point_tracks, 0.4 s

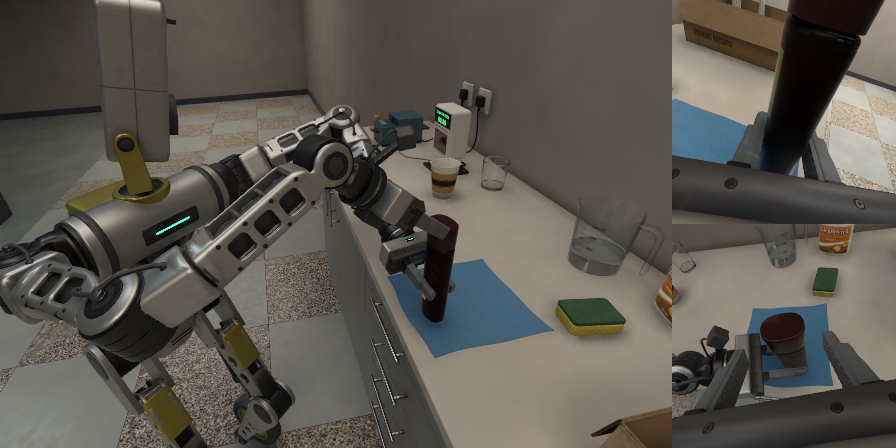R 137 -9 602, 74 34 59, 43 44 -79, 78. L 187 117 689, 42 65 -63, -90 25 -35, 34. Camera 550, -4 -86 -51
0: (369.7, 187.6, 0.532)
1: (403.8, 204.7, 0.641)
2: (441.4, 231.3, 0.564)
10: (402.6, 242.3, 0.765)
11: (425.7, 292.2, 0.680)
12: (449.7, 283.1, 0.699)

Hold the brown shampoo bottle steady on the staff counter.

0: (386.1, 196.8, 0.552)
1: (416.5, 211.8, 0.661)
2: (454.5, 238.5, 0.584)
10: (402.5, 242.0, 0.765)
11: (428.0, 291.0, 0.681)
12: (447.5, 283.6, 0.697)
